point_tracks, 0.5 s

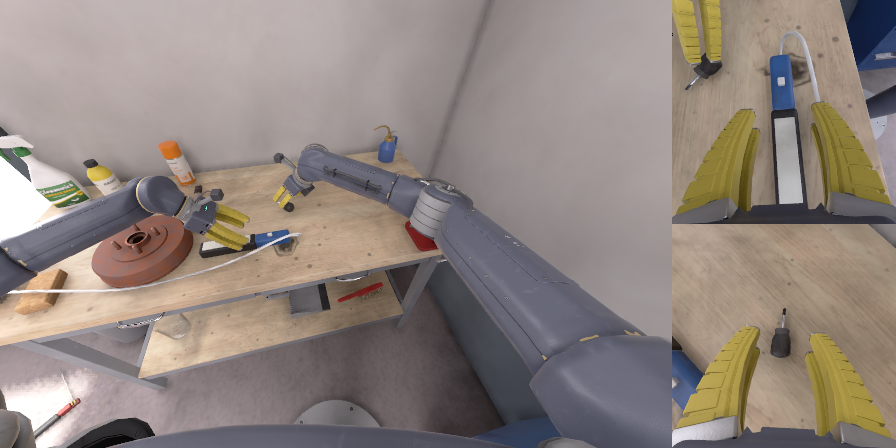R -176 -99 824, -50 30 81, 59 -58 57, 62. L -282 27 701, 65 41 64, 23 70 -68, 69. Camera 586, 0 -70 -72
0: (298.4, 180.5, 0.726)
1: (277.8, 201.5, 0.800)
2: (294.0, 189.8, 0.847)
10: (202.9, 215.0, 0.624)
11: (242.3, 242.9, 0.670)
12: (243.6, 221.8, 0.731)

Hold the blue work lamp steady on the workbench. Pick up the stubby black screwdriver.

0: (296.2, 190.6, 0.764)
1: (281.6, 205.7, 0.854)
2: (287.9, 201.0, 0.872)
10: (215.0, 225.0, 0.658)
11: (251.8, 245.1, 0.720)
12: (252.0, 235.3, 0.749)
